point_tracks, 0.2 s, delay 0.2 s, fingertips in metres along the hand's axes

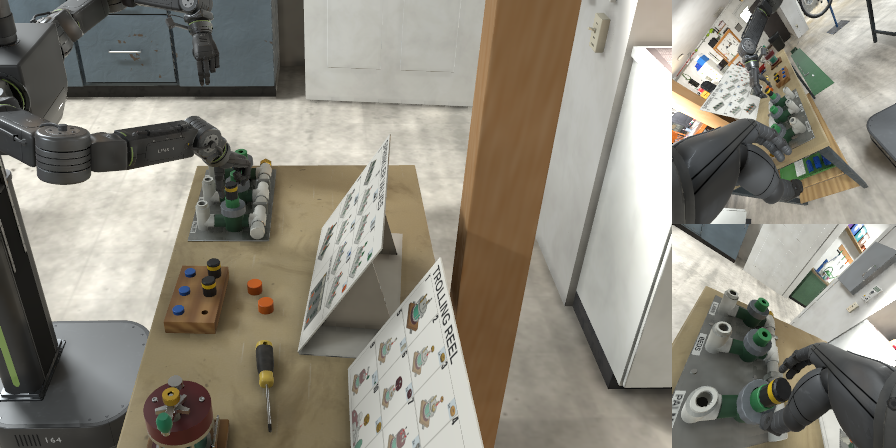R -241 -86 1677, -1 83 56, 54 -47 70, 54, tips 13 6 105, 20 72 106, 6 72 105, -8 34 55, -18 33 50. L -361 -398 1980, 0 83 56, -29 -54 79, 31, tips 13 -17 105, 20 -61 105, 6 -61 105, -9 -34 55, -18 -32 50. Base. Camera 995, 1 -83 -56
0: (226.5, 139.5, 1.610)
1: (220.1, 192.9, 1.652)
2: (240.6, 179.0, 1.703)
3 thumb: (0.013, 0.006, 0.105)
4 index: (0.020, 0.072, 0.106)
5 middle: (0.006, 0.072, 0.105)
6 ring: (-0.008, 0.034, 0.055)
7 little: (-0.018, 0.033, 0.050)
10: (197.6, 34.2, 1.913)
11: (201.0, 73.4, 2.001)
12: (203.7, 80.7, 1.960)
13 thumb: (0.013, -0.017, 0.105)
14 index: (0.020, -0.061, 0.105)
15 middle: (0.006, -0.061, 0.105)
16 ring: (-0.009, -0.034, 0.055)
17 little: (-0.018, -0.032, 0.050)
base: (0.000, 0.000, 0.000)

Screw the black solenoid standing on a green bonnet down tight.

0: (226.2, 139.7, 1.608)
1: (221.0, 192.4, 1.653)
2: (239.3, 180.0, 1.699)
3 thumb: (0.013, 0.009, 0.105)
4 index: (0.020, 0.068, 0.106)
5 middle: (0.006, 0.067, 0.105)
10: (197.6, 34.2, 1.912)
11: (200.9, 73.4, 2.001)
12: (203.6, 80.7, 1.960)
15 middle: (0.005, -0.061, 0.105)
